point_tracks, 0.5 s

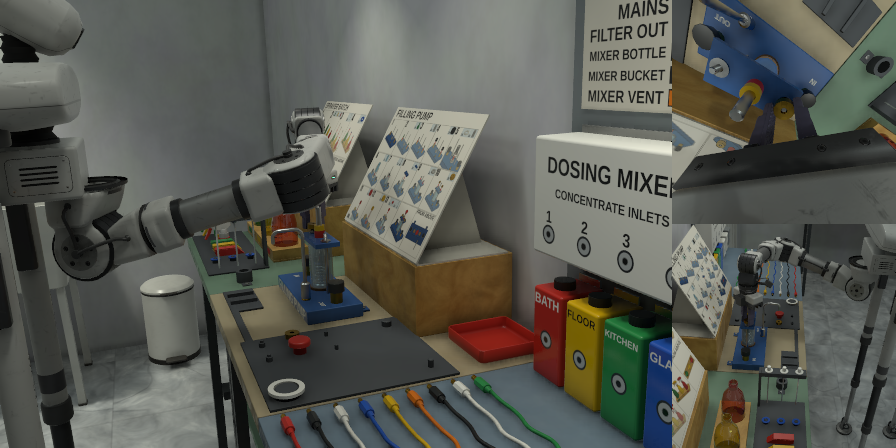R -50 -1 1446, 5 97 23, -89 -6 45, 26. Base. Camera 485, -5 -97 -23
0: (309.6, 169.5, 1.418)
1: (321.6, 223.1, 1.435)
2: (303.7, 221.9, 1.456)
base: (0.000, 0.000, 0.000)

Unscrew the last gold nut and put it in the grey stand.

0: (309.9, 169.4, 1.418)
1: (316.4, 221.6, 1.451)
2: (309.4, 223.2, 1.439)
